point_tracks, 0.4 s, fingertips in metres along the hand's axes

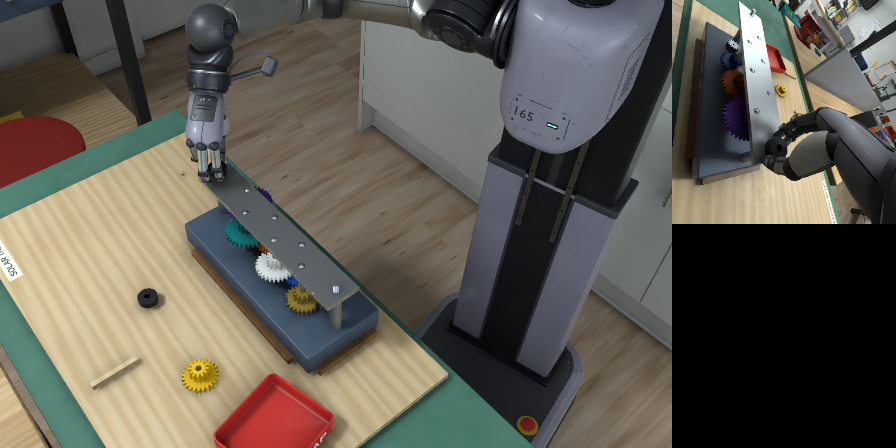R -179 -86 1057, -1 67 74, -13 74 -66, 22, tips 13 22 104, 20 57 105, 4 57 105, -8 36 47. Base. Camera 1730, 1 -68 -74
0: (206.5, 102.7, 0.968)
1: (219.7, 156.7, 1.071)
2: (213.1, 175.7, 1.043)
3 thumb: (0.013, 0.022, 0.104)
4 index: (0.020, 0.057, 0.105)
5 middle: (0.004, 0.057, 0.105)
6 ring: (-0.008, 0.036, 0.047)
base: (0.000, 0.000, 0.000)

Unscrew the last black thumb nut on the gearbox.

0: (206.2, 102.5, 0.968)
1: (210.0, 162.4, 1.062)
2: (222.6, 170.3, 1.050)
3 thumb: (0.015, 0.041, 0.098)
4 index: (0.019, 0.048, 0.102)
5 middle: (0.005, 0.047, 0.101)
